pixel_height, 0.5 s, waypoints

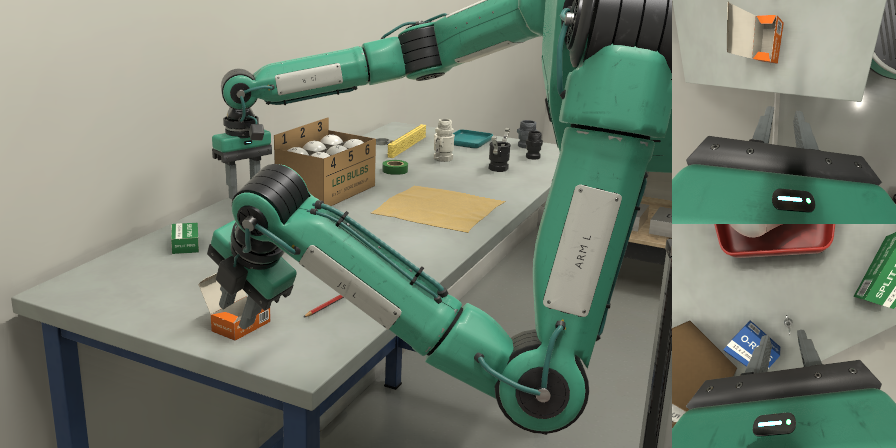R -185 568 1700, 1 100 -1, -82 0 -58, 39. L -130 522 1065, -26 87 42, 70 47 -54, 30. Base. Camera 631, 0 35 94, 100 0 0

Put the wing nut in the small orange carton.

R242195053500500500500 L237308109500500500500 B500500500
